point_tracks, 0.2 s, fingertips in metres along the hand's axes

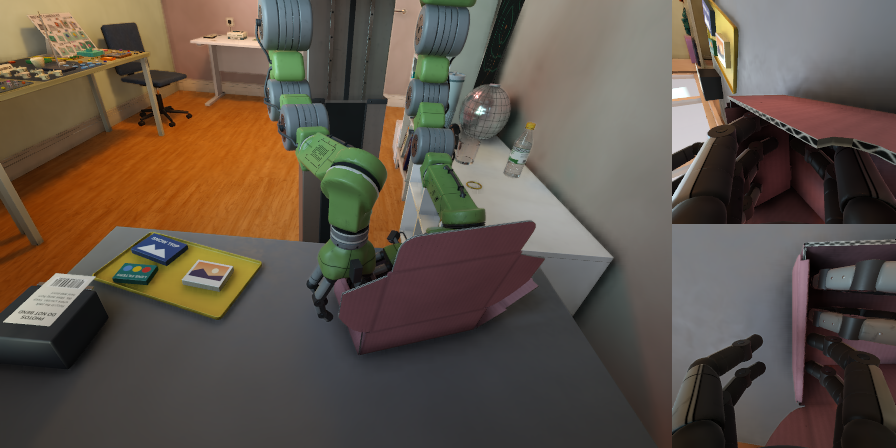R 12 147 616, -5 83 56, 96 -11 26, 48, tips 18 -31 146, 18 33 147, -18 33 147, -18 -31 147. L 45 141 698, -81 56 19, 56 61 56, 14, tips 18 15 147, 18 -15 146, -18 -14 147, -18 16 147. Base. Camera 541, 6 -82 -57
0: (346.4, 252.3, 0.548)
1: (323.7, 306.2, 0.607)
2: (359.1, 299.8, 0.625)
3 thumb: (0.018, -0.031, 0.146)
4 index: (0.018, 0.033, 0.147)
5 middle: (-0.018, 0.033, 0.147)
6 ring: (-0.018, -0.031, 0.147)
10: (405.3, 259.8, 0.675)
11: (360.8, 294.8, 0.708)
12: (352.2, 286.6, 0.689)
13 thumb: (0.018, 0.015, 0.147)
14 index: (0.018, -0.015, 0.146)
15 middle: (-0.018, -0.014, 0.147)
16 ring: (-0.018, 0.016, 0.147)
base: (0.000, 0.000, 0.000)

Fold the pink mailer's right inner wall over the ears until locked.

0: (351.4, 253.9, 0.550)
1: (330.2, 309.9, 0.605)
2: (363.7, 303.6, 0.621)
3 thumb: (0.018, -0.027, 0.146)
4 index: (0.018, 0.032, 0.146)
5 middle: (-0.018, 0.032, 0.147)
6 ring: (-0.018, -0.026, 0.147)
10: (404.7, 262.4, 0.681)
11: (360.3, 296.4, 0.715)
12: (351.9, 288.5, 0.696)
15 middle: (-0.018, -0.015, 0.147)
16 ring: (-0.018, 0.032, 0.150)
